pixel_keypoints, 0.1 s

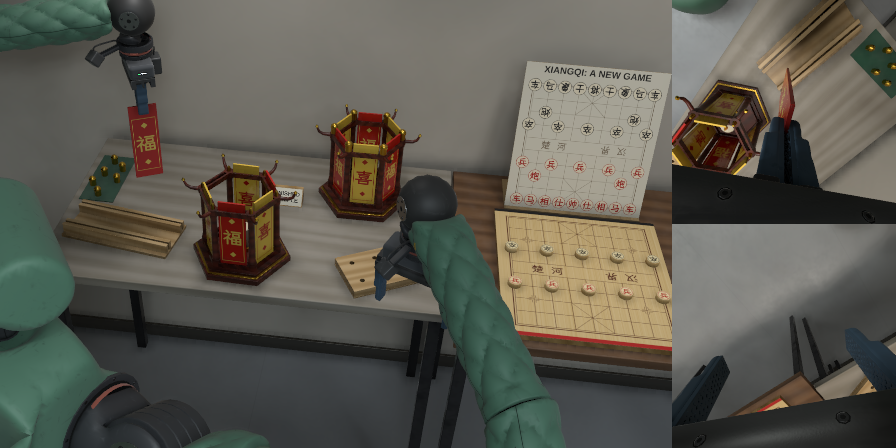R 126 134 1370, -4 78 62, -86 -35 38, 110. L -395 -239 1713, -4 78 63, -36 -60 72, 3. Base. Camera 1256, 4 -78 -63

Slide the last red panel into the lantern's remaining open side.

R583537500 L322234494325311492328317495 B500500500
